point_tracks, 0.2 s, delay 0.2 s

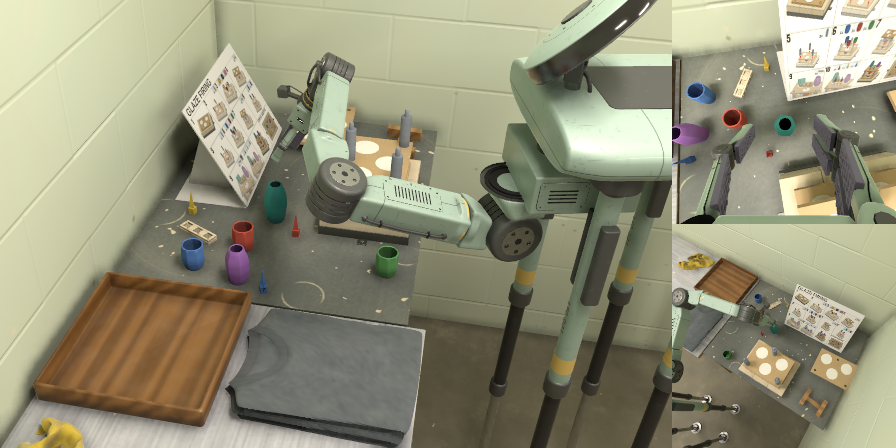R -121 -181 1838, -48 59 65, 36 -54 76, 73. Base. Camera 1158, 3 -81 -59
0: (307.0, 111.4, 1.759)
1: (275.4, 155.4, 1.803)
2: (291.6, 137.0, 1.873)
base: (0.000, 0.000, 0.000)

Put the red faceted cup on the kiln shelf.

0: (266.4, 148.4, 1.734)
1: (242.0, 194.4, 1.787)
2: (267.6, 177.0, 1.849)
